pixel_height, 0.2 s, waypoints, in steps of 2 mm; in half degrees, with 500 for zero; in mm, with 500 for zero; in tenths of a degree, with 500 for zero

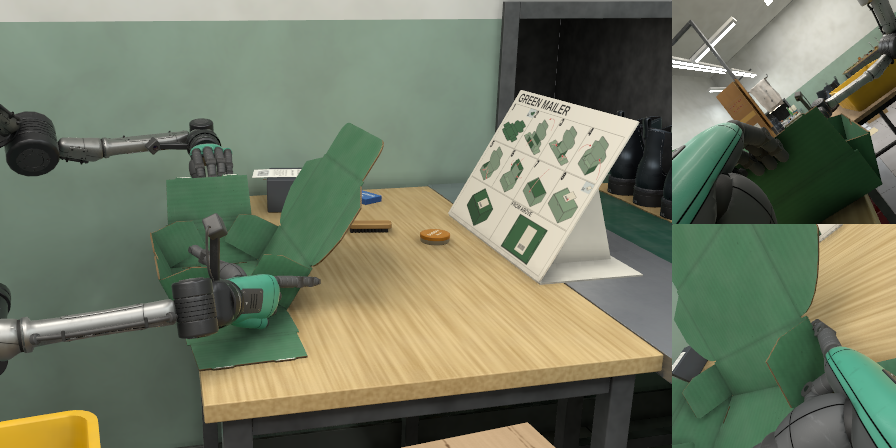R -142 416 1086, -35 21 91, 93 20 32, 96, tips 55 -30 109, 26 152 84, 6 40 63, -10 38 59, -21 37 54. L -238 359 1365, 17 73 -66, -18 68 71, 67, tips 15 -6 124, 21 -88 125, 4 -88 125, -12 -89 122, -27 -89 109. Base. Camera 1211, 0 29 96, 100 0 0

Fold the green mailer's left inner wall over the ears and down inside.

R240281396501500500500t489497502i500500501m500500500r500499501l500500501 L205196426500500500501t500500500i500500500m500500500r500500500l500499499
